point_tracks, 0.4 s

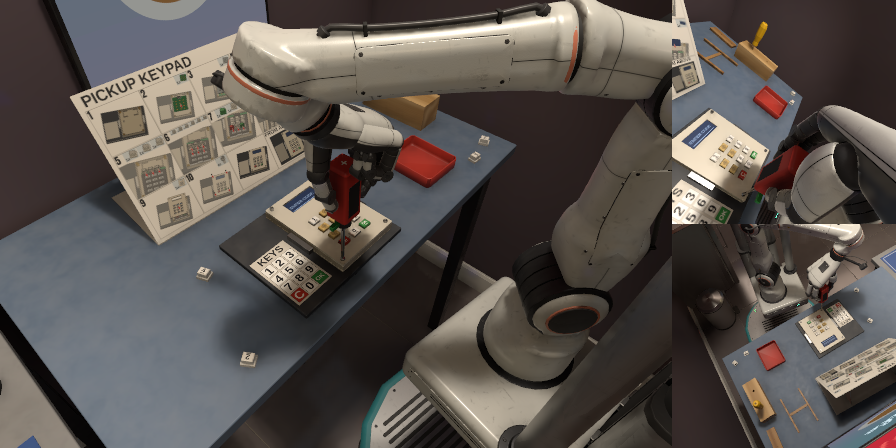R 13 -50 714, 1 71 71, 66 -54 52, 35, tips 22 38 176, 33 94 178, 9 95 178, -14 61 79, -31 59 72. Base. Camera 1542, 1 -69 -73
0: (343.4, 125.3, 0.630)
1: (331.5, 200.2, 0.700)
2: (354.6, 182.5, 0.729)
3: (0.022, 0.038, 0.176)
4: (0.033, 0.094, 0.178)
5: (0.009, 0.095, 0.178)
6: (-0.014, 0.061, 0.079)
7: (-0.031, 0.059, 0.072)
base: (0.000, 0.000, 0.000)

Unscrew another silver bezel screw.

0: (344.5, 131.2, 0.636)
1: (335.5, 202.3, 0.710)
2: (352.5, 189.4, 0.732)
3: (0.025, 0.075, 0.164)
4: (0.031, 0.075, 0.172)
5: (0.008, 0.077, 0.171)
6: (-0.014, 0.062, 0.079)
7: (-0.031, 0.059, 0.073)
